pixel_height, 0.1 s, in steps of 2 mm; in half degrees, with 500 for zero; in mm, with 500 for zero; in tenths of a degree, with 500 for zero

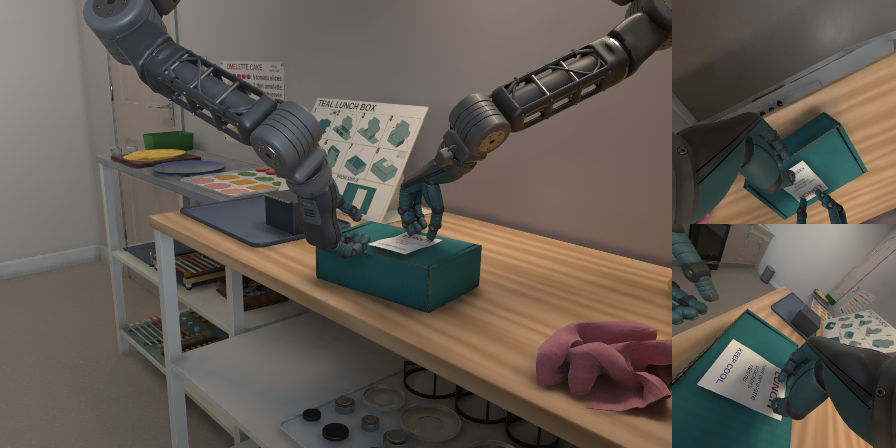R 149 299 1046, 5 100 8, -65 -3 76, 25, tips 15 27 124, 21 67 125, 4 67 125, -12 67 122. L 26 265 949, 63 29 71, 19 -96 22, 15, tips 15 -32 124, 21 -62 126, 4 -62 126, -12 -62 122. Base. Camera 1250, 0 27 96, 100 0 0

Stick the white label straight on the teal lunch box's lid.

R422228476492500509505t503497501i500503500m500502500r500502500 L335220497500500500499t500500500i500500500m500500500r500500500 B500500500
